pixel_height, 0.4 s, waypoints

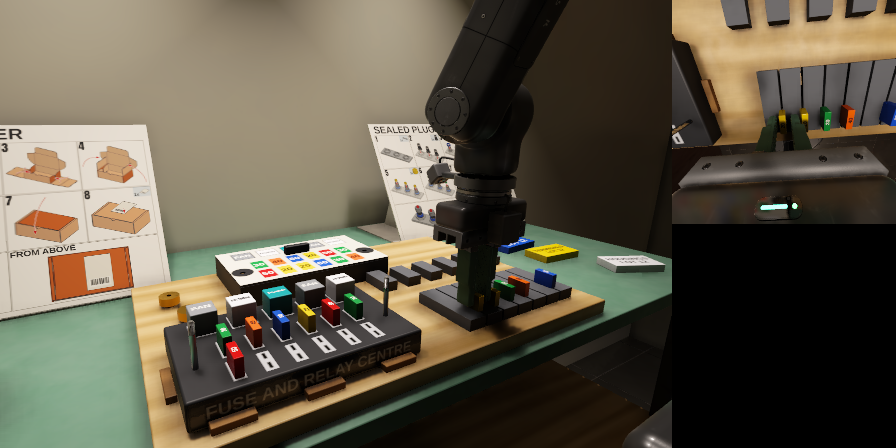R 178 213 476, 0 100 0, 87 0 49, 20. Camera 270, 0 25 97, 100 0 0

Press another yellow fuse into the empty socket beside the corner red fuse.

R473293056
